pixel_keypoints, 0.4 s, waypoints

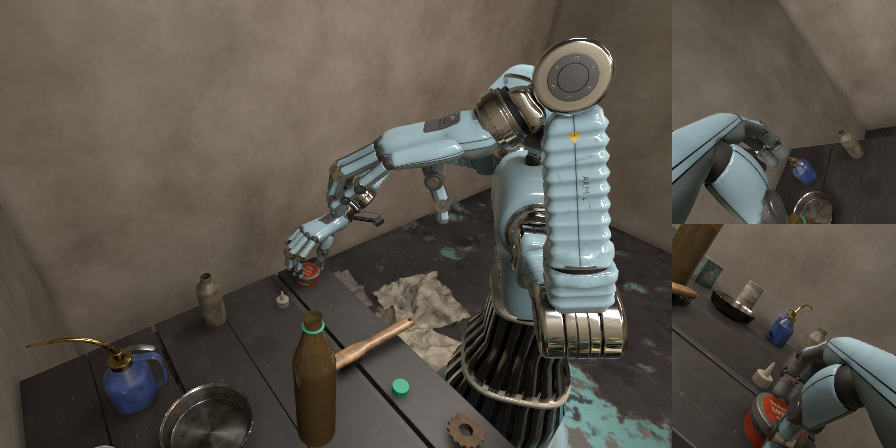R -66 114 1076, -18 93 33, -69 12 -71, 58, tips 16 54 128, 25 127 128, 6 130 128, -11 122 123, -27 120 107. L 73 -23 554, -1 83 56, 97 14 -20, 108, tips 16 -23 126, 25 -155 127, 7 -155 127, -11 -156 122, -28 -156 103. Camera 730, 1 -83 -56

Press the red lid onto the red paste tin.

R481502502482563497465570507t500506500i499494500m500492499r500500500l500500500 L562341500
